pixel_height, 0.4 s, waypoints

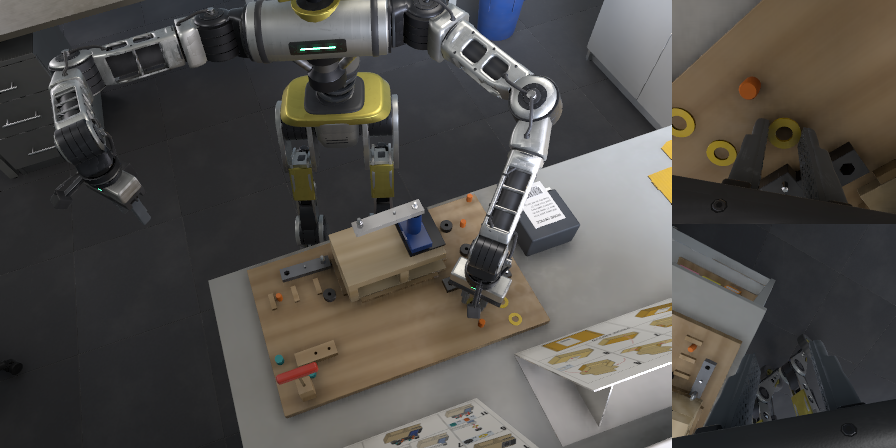R -485 806 565, 0 100 0, -85 0 52, 44. L 193 1066 456, 0 100 -1, -84 1 54, 27. Base. Camera 1109, -9 84 53, 99 10 0

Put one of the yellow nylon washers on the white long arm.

R133211303 L473283115501505501497 B500500500
